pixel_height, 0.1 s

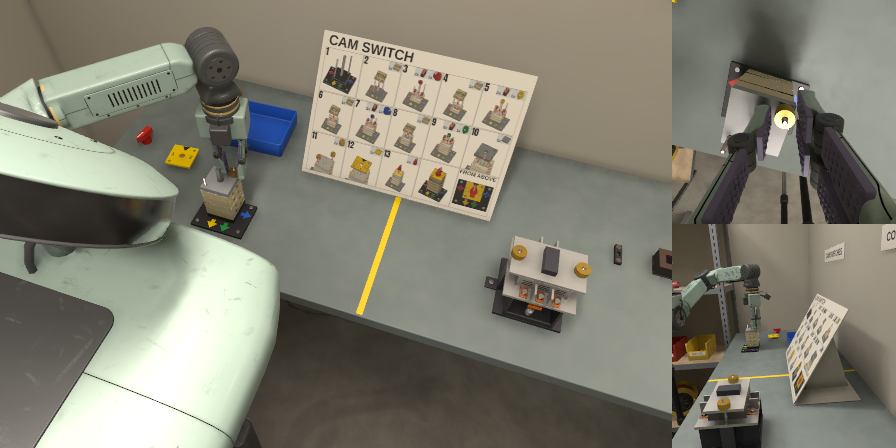R -180 756 695, 0 100 0, 100 0 -2, 21. Base. Camera 885, 2 80 59, 100 -2 0

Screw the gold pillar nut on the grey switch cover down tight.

R232164129500503500490 B500500500
